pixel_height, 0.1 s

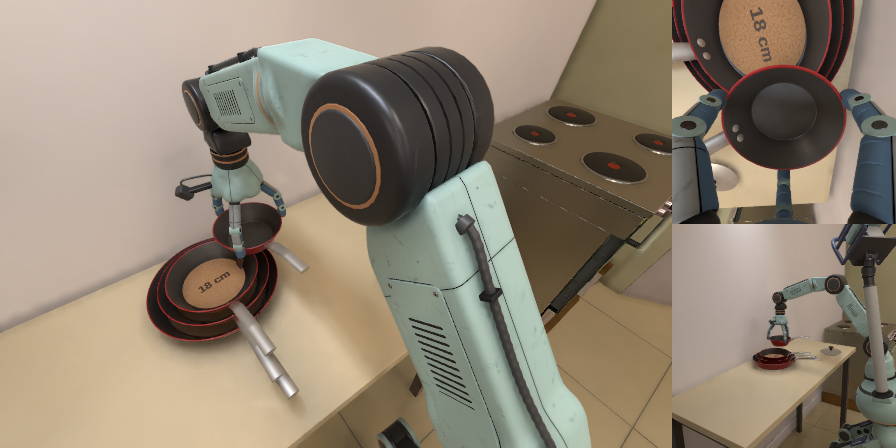R -181 440 460, -1 100 0, -2 0 100, 132, tips 0 -75 147, 65 37 147, -64 36 147. Base. Camera 571, 0 69 72, 100 0 0

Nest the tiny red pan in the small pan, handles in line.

R225235132499503500485t500514503i482489504m519488503 B500500500
